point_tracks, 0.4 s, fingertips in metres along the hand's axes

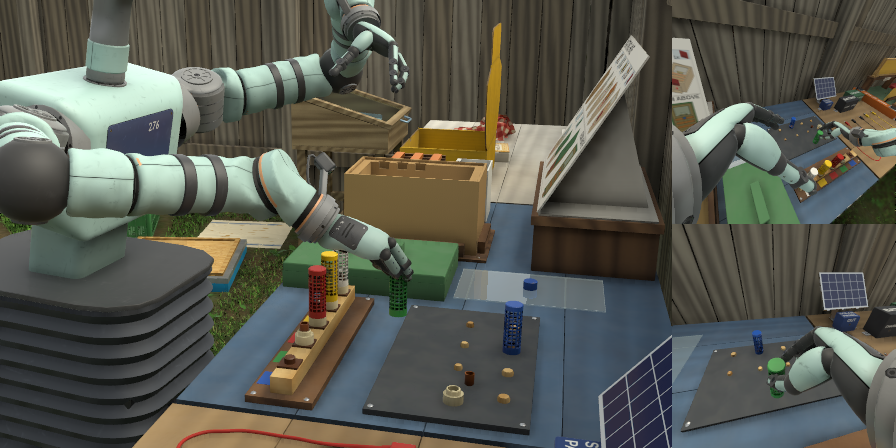R 78 62 1129, 50 57 65, 68 21 -70, 9, tips 13 24 105, 13 55 105, 5 37 55. L 44 -226 1331, -37 79 -48, -92 -23 32, 81, tips 13 10 103, 18 -89 104, 3 -89 105. Base. Camera 1351, 0 -96 -29
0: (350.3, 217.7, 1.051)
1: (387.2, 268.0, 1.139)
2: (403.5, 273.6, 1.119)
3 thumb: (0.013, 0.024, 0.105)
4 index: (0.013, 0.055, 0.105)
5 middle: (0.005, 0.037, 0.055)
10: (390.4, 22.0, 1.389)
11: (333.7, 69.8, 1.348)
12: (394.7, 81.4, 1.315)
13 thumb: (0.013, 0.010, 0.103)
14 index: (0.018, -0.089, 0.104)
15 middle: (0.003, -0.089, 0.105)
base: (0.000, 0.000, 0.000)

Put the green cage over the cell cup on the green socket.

0: (273.5, 216.2, 1.026)
1: (323.4, 270.2, 1.106)
2: (333.0, 274.5, 1.091)
3 thumb: (0.013, 0.031, 0.103)
4 index: (0.014, 0.048, 0.104)
10: (390.2, 21.9, 1.388)
11: (333.5, 69.8, 1.347)
12: (394.5, 81.3, 1.315)
